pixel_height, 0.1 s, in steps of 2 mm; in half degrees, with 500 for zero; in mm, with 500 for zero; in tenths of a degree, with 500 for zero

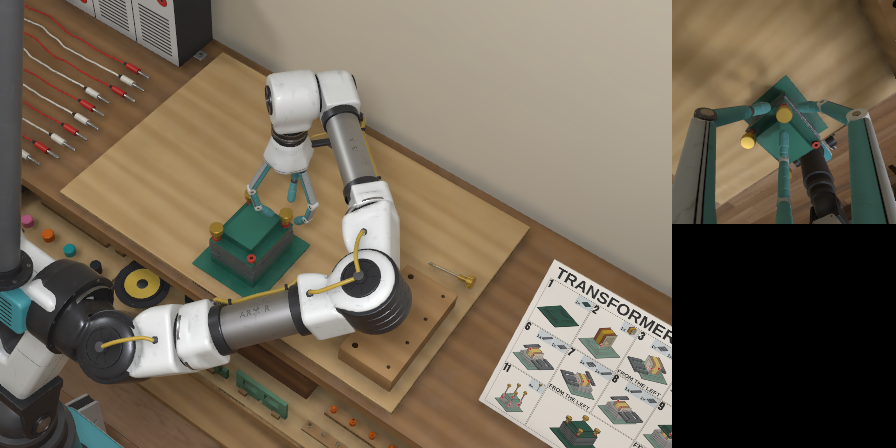R -1 1408 1070, 0 100 0, -27 0 -96, 44, tips 0 -28 199, 25 14 199, -25 14 199. Base. Camera 2343, 5 80 59, 100 -6 0

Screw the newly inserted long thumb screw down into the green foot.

R286209467500432500501t500500499i500500500m500500499 B500500500
